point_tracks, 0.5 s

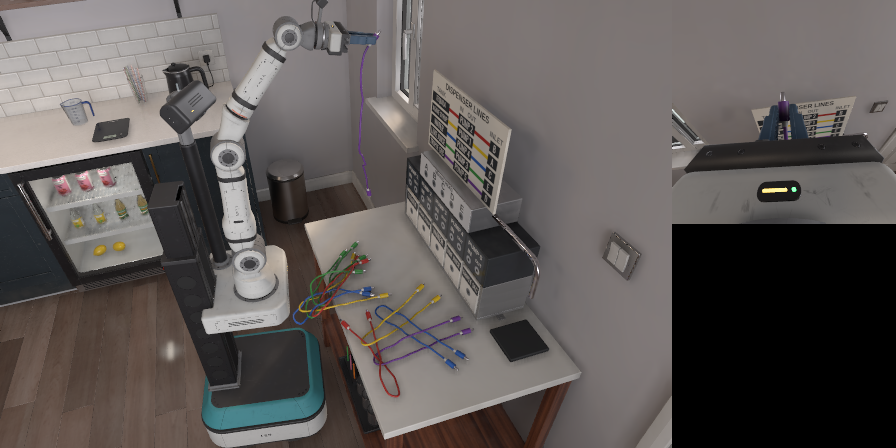R 92 -496 1271, 97 -3 24, 21 61 -76, 15. Base. Camera 1997, -6 -78 -63
0: (325.7, 34.9, 1.242)
1: (367.7, 35.6, 1.284)
2: (371.1, 39.7, 1.257)
base: (0.000, 0.000, 0.000)

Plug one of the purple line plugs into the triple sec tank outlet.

0: (325.7, 35.0, 1.242)
1: (368.4, 36.5, 1.278)
2: (370.4, 38.9, 1.263)
